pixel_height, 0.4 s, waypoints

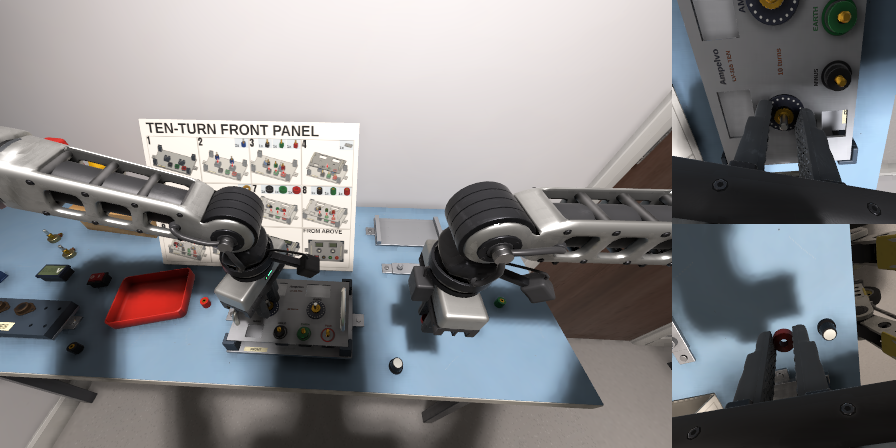R 141 381 171, 0 100 0, -6 0 -100, 16. L -119 419 214, 0 100 0, -37 0 -93, 22. Base. Head 0 46. Camera 474, 0 72 70, 100 0 0

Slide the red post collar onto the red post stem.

R427317092500500500484 L264297076500500500499 B500500500
